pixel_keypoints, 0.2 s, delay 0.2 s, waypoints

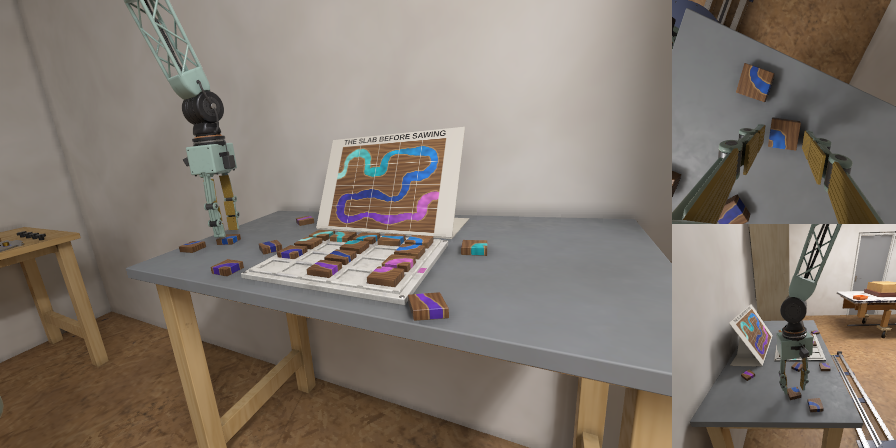R -333 5 1032, 11 96 25, 24 -27 93, 66. Base. Camera 1102, -11 -96 -25

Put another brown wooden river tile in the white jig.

R383452504385514514396505495 B500500500
